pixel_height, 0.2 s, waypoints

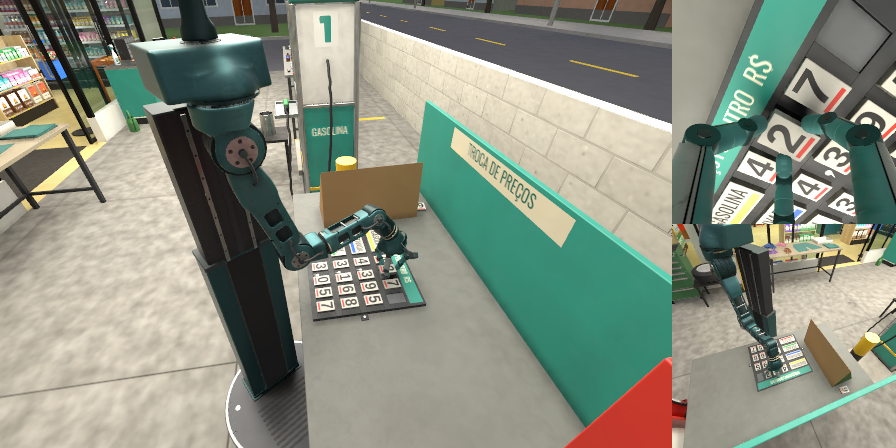R 169 787 784, 0 100 0, -99 0 -16, 43, tips 0 -28 152, 25 15 152, -27 16 152. Base. Camera 819, -1 60 80, 100 2 0

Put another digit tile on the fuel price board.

R388268023500500500485t500505498i494496498m506496498 B500500500
